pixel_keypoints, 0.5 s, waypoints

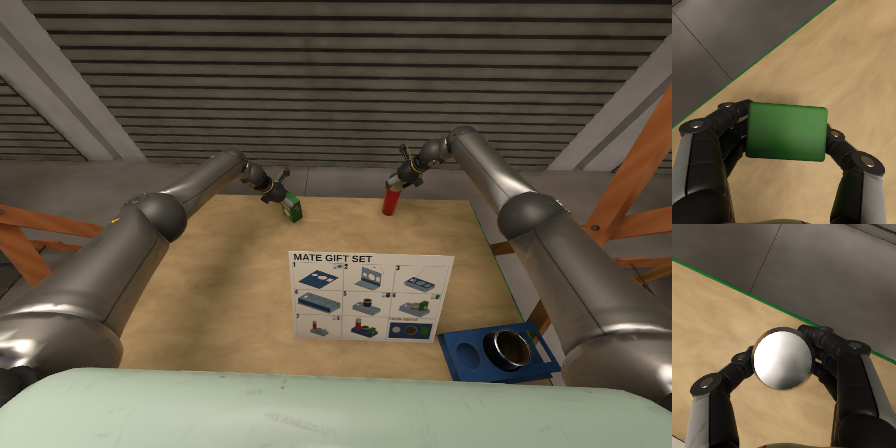R 233 -160 871, -22 20 95, 89 -37 28, 51, tips 0 -35 145, 23 24 146, 0 34 147, -23 31 146. L -191 -89 919, 32 29 90, 70 56 -43, 69, tips 0 46 145, 23 -41 147, 0 -41 147, -23 -41 147. Base. Head 2 52. Camera 760, 0 -61 -79

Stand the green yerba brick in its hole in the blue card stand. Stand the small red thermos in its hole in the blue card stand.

R575418498553441500565434496t500521494i500489497m500486498r500487497 L436448498459474501447459494t500478497i500512499m500514498r500513499 B500500500
